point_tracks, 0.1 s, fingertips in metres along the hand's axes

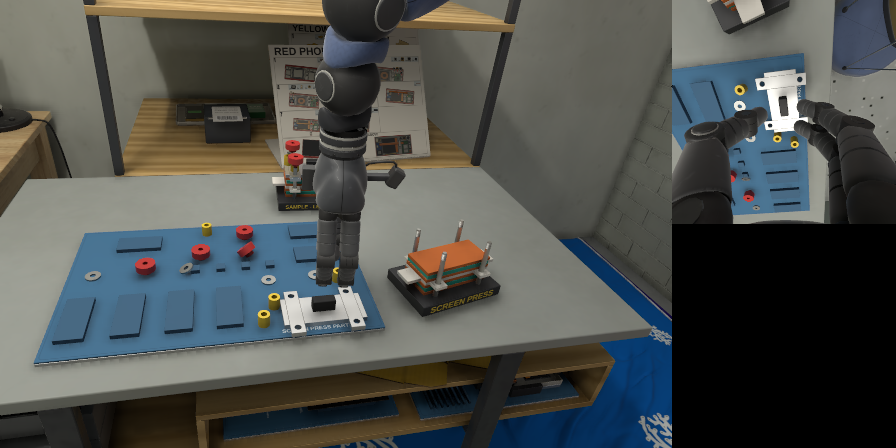R -4 57 708, -7 85 52, 4 53 -85, 37, tips 0 -34 177, 15 26 178, -15 25 178. Base. Camera 522, 7 -85 -52
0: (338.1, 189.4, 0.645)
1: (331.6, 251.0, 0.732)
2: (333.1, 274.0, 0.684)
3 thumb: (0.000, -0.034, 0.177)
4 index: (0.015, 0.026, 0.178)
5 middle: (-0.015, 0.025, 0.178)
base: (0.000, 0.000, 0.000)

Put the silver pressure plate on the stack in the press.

0: (332.8, 209.5, 0.658)
1: (324.2, 269.1, 0.741)
2: (329.1, 289.7, 0.700)
3 thumb: (0.000, -0.032, 0.176)
4 index: (0.015, 0.022, 0.177)
5 middle: (-0.015, 0.022, 0.177)
